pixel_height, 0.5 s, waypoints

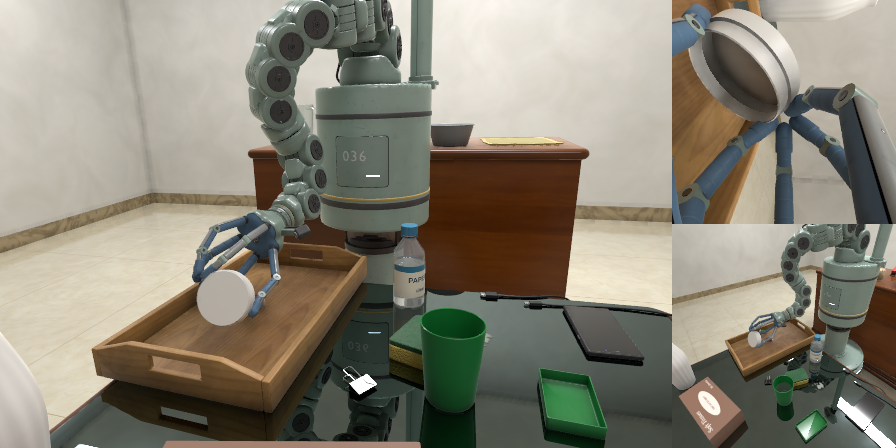R -217 258 638, -46 19 -87, -81 -49 32, 66, tips 0 -96 190, 9 -3 192, 6 9 192, -6 9 192, -11 -3 191. Camera 365, -1 27 96, 100 3 0

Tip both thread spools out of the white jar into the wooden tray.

R202274112513502505486t500524505i505498502m500500499r500500499l499500500
